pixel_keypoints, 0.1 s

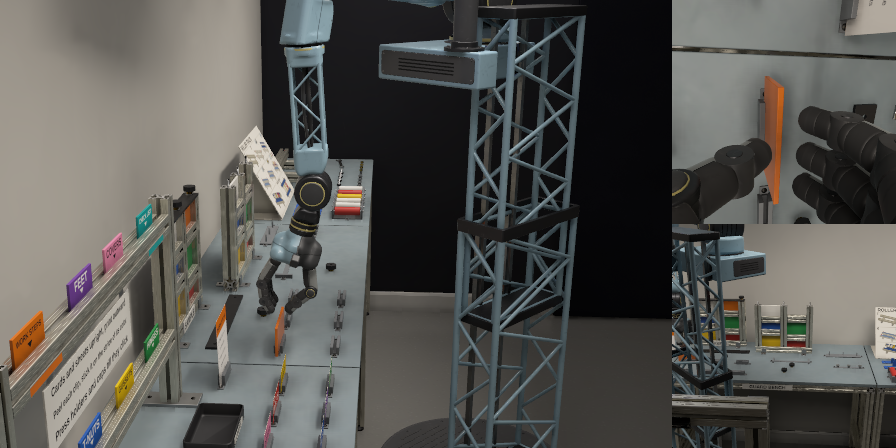R -124 179 1931, -27 92 29, -96 -28 -2, 18, tips 0 -22 175, 30 20 178, 0 20 178, -30 19 179. Base. Camera 1621, 1 -96 -28

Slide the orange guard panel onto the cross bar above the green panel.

R457552509452625509436618509t500500500i500499500m500500500r500500500 B500500500
